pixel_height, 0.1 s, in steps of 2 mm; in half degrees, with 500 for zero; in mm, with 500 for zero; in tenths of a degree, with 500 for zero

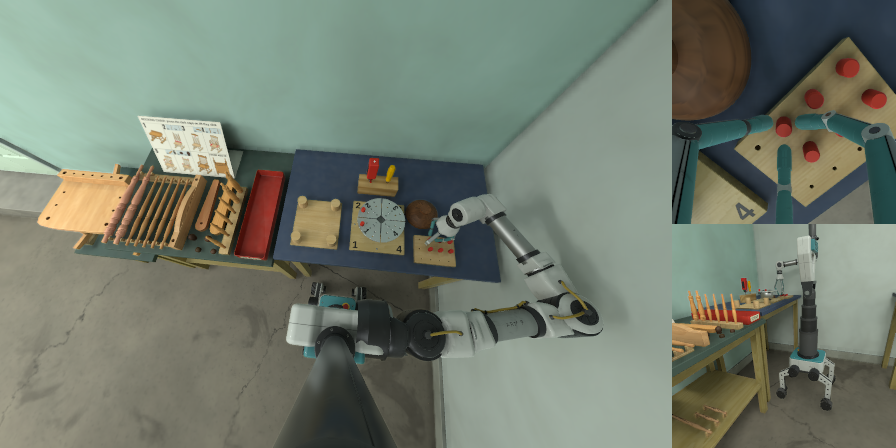R 424 963 303, 0 100 0, 15 0 -99, 28, tips 0 -20 200, 17 10 200, -18 11 199. Base. Camera 1851, -1 93 36, 100 1 0

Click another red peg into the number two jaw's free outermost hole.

R430238438500500500490t500506500i495497500m504497501 B500500500
